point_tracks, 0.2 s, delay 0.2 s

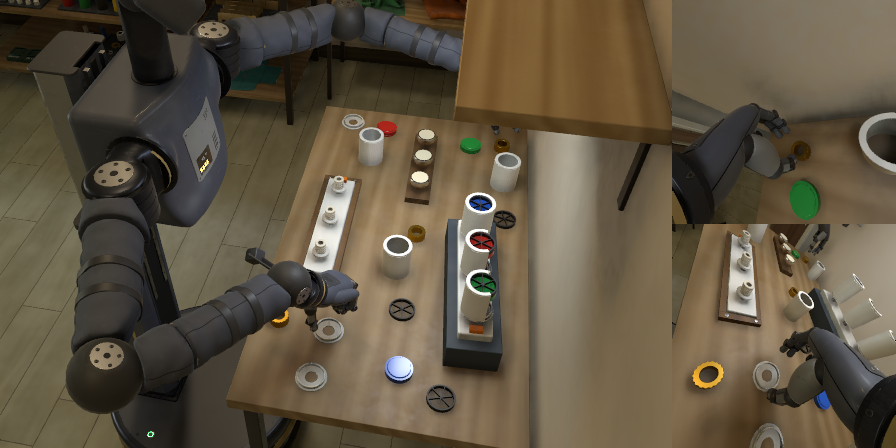R -14 164 1263, 1 69 72, 67 -54 51, 63, tips 15 8 124, 24 86 125, 6 86 125, -10 41 66, -22 39 59. L 413 -233 1648, 0 70 71, -95 22 -22, 35, tips 15 -24 123, 23 -74 125, 6 -74 124, -10 -40 65, -21 -39 59. Base. Camera 1075, 0 -70 -71
0: (326.2, 270.1, 1.176)
1: (312.2, 325.0, 1.242)
2: (342.2, 298.0, 1.284)
3: (0.015, 0.008, 0.124)
4: (0.024, 0.086, 0.125)
5: (0.006, 0.086, 0.125)
6: (-0.010, 0.041, 0.066)
7: (-0.022, 0.039, 0.059)
10: (514.3, 85.2, 1.562)
11: (495.0, 129.2, 1.642)
12: (515.2, 124.9, 1.654)
13: (0.015, -0.024, 0.123)
14: (0.023, -0.074, 0.125)
15: (0.006, -0.074, 0.124)
16: (-0.010, -0.040, 0.065)
17: (-0.021, -0.039, 0.059)
base: (0.000, 0.000, 0.000)

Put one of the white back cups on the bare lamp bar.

0: (326.6, 276.4, 1.190)
1: (312.6, 331.0, 1.254)
2: (342.3, 303.9, 1.297)
3: (0.015, 0.007, 0.124)
4: (0.023, 0.086, 0.125)
7: (-0.022, 0.039, 0.060)
10: (513.1, 91.5, 1.575)
11: (491.5, 135.0, 1.654)
12: (515.6, 129.9, 1.669)
13: (0.015, -0.017, 0.124)
14: (0.024, -0.077, 0.125)
15: (0.007, -0.077, 0.125)
16: (-0.010, -0.041, 0.066)
17: (-0.021, -0.039, 0.060)
